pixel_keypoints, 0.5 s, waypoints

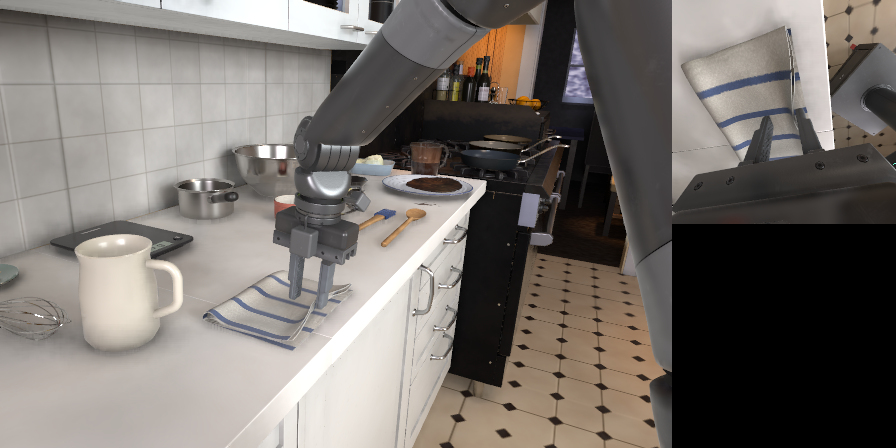R -40 104 711, -13 93 34, 89 26 -38, 34. Camera 1257, 4 -95 -30

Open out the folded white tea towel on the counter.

R472494512461606498473611516
